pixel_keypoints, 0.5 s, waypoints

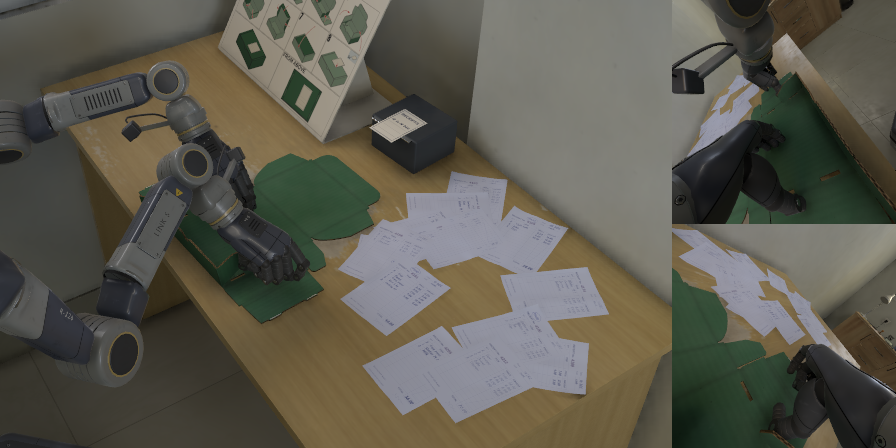R -99 87 1468, 10 77 64, 92 18 -36, 29, tips 16 16 107, 16 77 108, 6 44 75, -10 40 66, -22 39 60. L -210 -25 1585, 2 74 67, -69 -48 55, 84, tips 15 3 124, 21 -97 125, 4 -96 125, -12 -97 122, -28 -97 106. Base. Camera 1060, 0 -74 -67

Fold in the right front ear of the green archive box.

R401481511399560511428570510t500499500i500500500m500500500r500500501l501501499 L373404503360462504398507503t501501500i500499500m501499501r500500500 B500500500
